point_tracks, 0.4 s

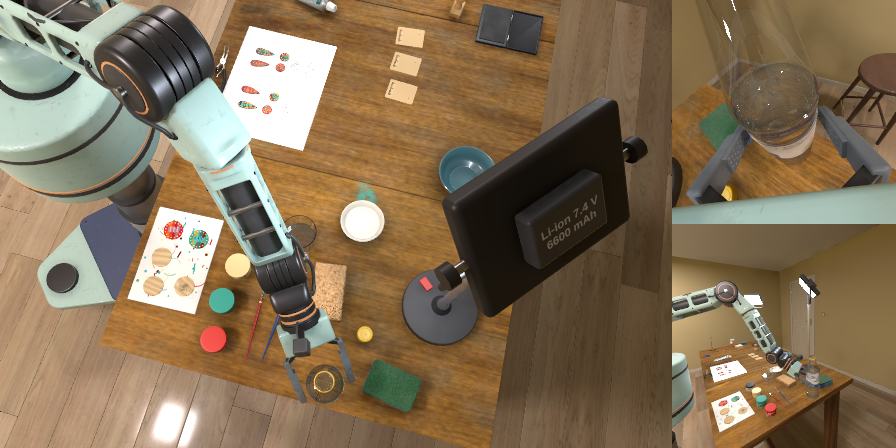R -18 281 943, 32 92 24, -93 36 -12, 80. Camera 1980, 0 -32 -95
0: (301.9, 324.2, 0.914)
1: (351.2, 372.9, 0.949)
2: (298.1, 395.3, 0.937)

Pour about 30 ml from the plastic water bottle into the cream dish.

0: (302.4, 325.2, 0.915)
1: (344.9, 376.7, 0.948)
2: (305.6, 393.3, 0.939)
